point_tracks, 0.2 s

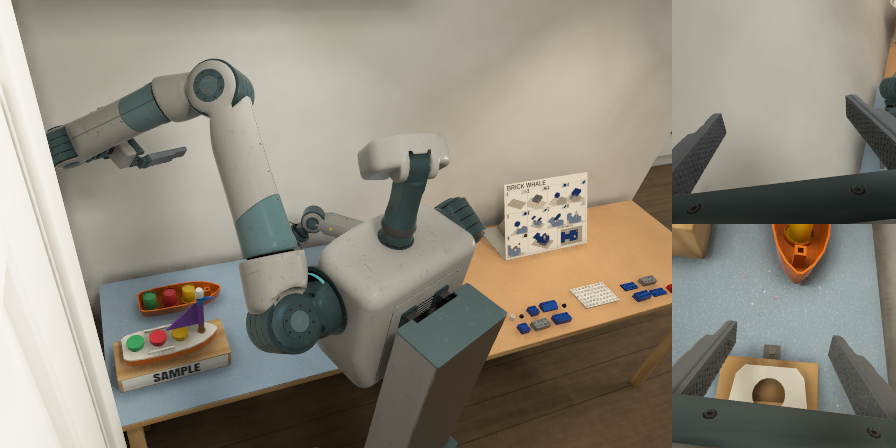R -247 157 1722, -69 66 29, -32 -64 70, 98. L -411 -220 1270, 45 -27 85, 67 73 -13, 128. Camera 1317, 11 -77 -63
0: (282.5, 247.7, 1.687)
1: (261.9, 285.4, 1.680)
2: (253.9, 259.5, 1.764)
10: (120.6, 136.8, 1.168)
11: (180.8, 152.3, 1.261)
12: (141.3, 107.8, 1.279)

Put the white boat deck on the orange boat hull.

0: (303.1, 244.1, 1.708)
1: (284.9, 282.4, 1.703)
2: (275.0, 257.2, 1.786)
10: (120.8, 136.7, 1.169)
11: (180.9, 152.3, 1.261)
12: (141.4, 107.7, 1.280)
